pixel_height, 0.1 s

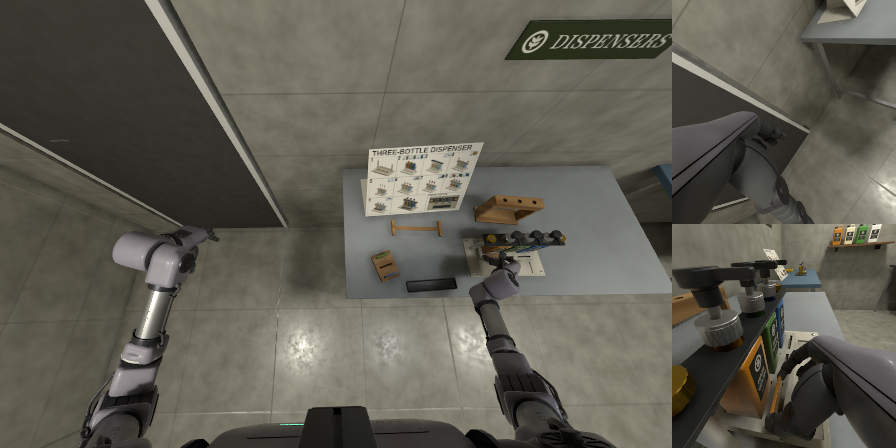R 622 869 194, 1 80 60, 99 6 -10, 30, tips 14 14 124, 23 72 125, 5 45 63, -12 43 56, -28 40 51. L -411 677 166, -22 95 -23, -24 -28 -93, 96, tips 15 12 123, 26 -105 124, 5 -106 125, -16 -106 122, -40 -102 103. Base. Camera 916, 0 93 36, 100 0 0

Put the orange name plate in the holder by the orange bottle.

R493257046500500500485t504522496i498480495r500499500l500500500 L202252240 B500500500
